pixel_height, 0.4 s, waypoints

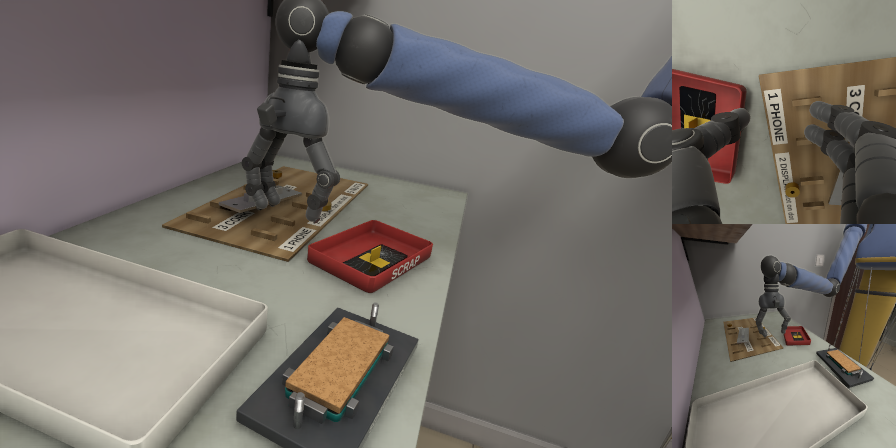R -54 239 646, -2 100 -5, -87 1 50, 67, tips 0 -51 177, 15 39 178, -15 37 178. Base. Camera 318, 4 39 92, 99 -11 0

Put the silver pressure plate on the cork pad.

R274178079499502501470t500519500i500487500m500488500 B500500500
